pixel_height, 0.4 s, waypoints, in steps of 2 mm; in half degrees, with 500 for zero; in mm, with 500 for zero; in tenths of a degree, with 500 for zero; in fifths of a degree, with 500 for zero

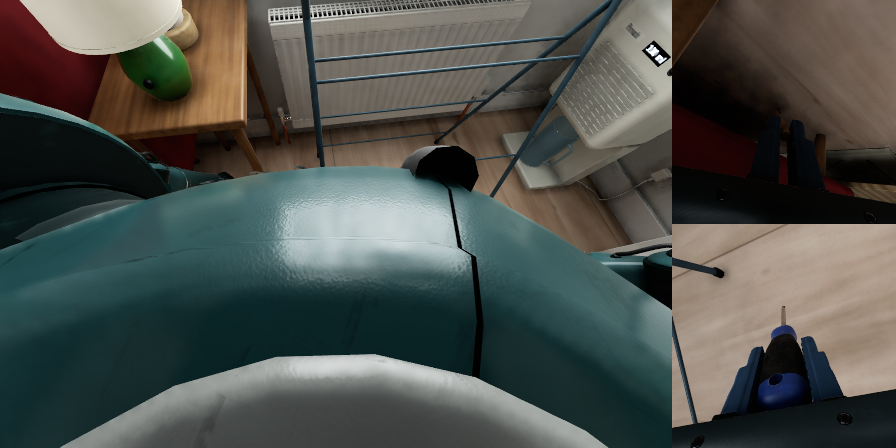R 388 712 148, 44 88 17, 6 16 -99, 33. L -438 762 280, -48 78 -40, 70 7 -71, 9. Base. Head 18 69. Camera 918, 0 93 36, 100 0 0

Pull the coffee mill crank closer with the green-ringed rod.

R456261103500500500467 L213227078515477515491 B500500500 E500500
